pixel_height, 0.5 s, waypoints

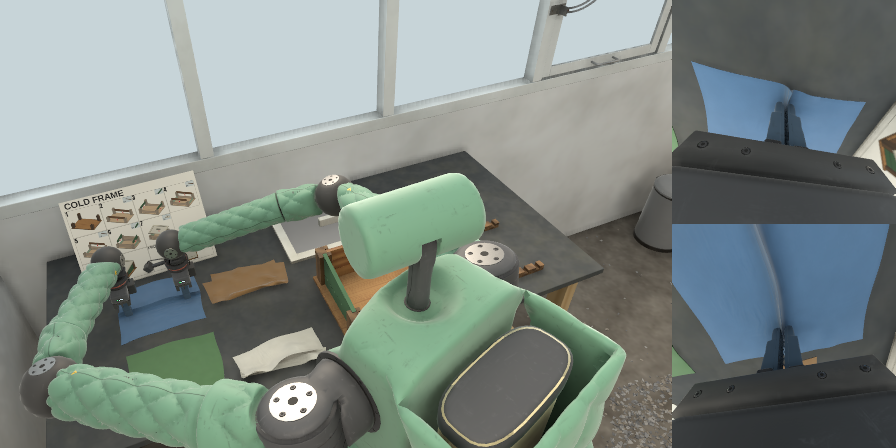R -503 1219 1152, 1 100 0, -38 0 92, 4. L -667 1219 1085, 0 100 0, -38 0 92, 2. Base. Camera 1235, -2 63 77, 100 3 0

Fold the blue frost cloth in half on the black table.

R183280065500500501496 L123297065500500500498 B500500500
